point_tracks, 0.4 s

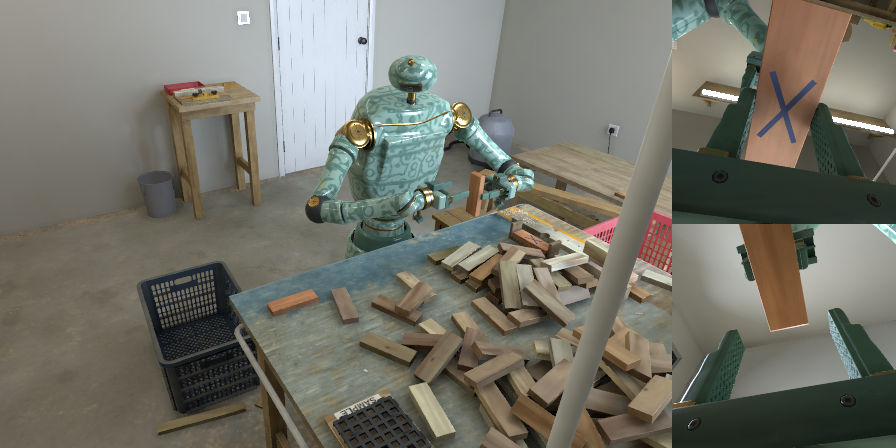R 391 -112 1610, 87 -24 44, -50 -42 76, 71. L 478 -104 1671, -87 25 -43, 49 43 -76, 46. Base. Camera 935, 0 -87 -48
0: (426.5, 196.3, 1.557)
1: (465.3, 193.6, 1.575)
2: (446.1, 183.4, 1.645)
10: (502.8, 184.5, 1.722)
11: (484.1, 196.0, 1.646)
12: (470.1, 188.5, 1.696)
base: (0.000, 0.000, 0.000)

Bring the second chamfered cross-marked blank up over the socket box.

0: (439.4, 195.1, 1.585)
1: (477.6, 192.6, 1.602)
2: (458.4, 182.4, 1.671)
10: (503.0, 184.5, 1.723)
11: (483.2, 195.4, 1.650)
12: (471.3, 189.0, 1.692)
